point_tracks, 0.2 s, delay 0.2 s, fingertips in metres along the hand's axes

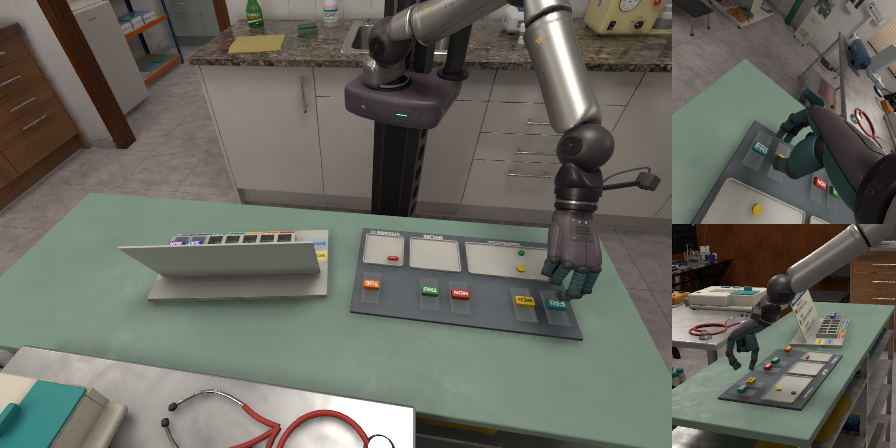R 408 105 623, 4 71 70, -16 69 -70, 27, tips 15 26 124, 24 68 125, 6 68 125, -10 40 66, -21 39 59. Base. Camera 1414, -4 -72 -69
0: (593.4, 235.3, 0.539)
1: (557.5, 270.8, 0.639)
2: (565.4, 292.2, 0.606)
3 thumb: (0.015, 0.026, 0.124)
4 index: (0.024, 0.068, 0.125)
5 middle: (0.006, 0.068, 0.125)
6 ring: (-0.010, 0.040, 0.066)
7 little: (-0.021, 0.039, 0.059)
base: (0.000, 0.000, 0.000)

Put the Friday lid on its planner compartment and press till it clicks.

0: (596.4, 239.1, 0.541)
1: (560.8, 274.2, 0.641)
2: (568.7, 295.7, 0.607)
4 index: (0.024, 0.068, 0.126)
5 middle: (0.006, 0.069, 0.125)
7 little: (-0.021, 0.040, 0.059)
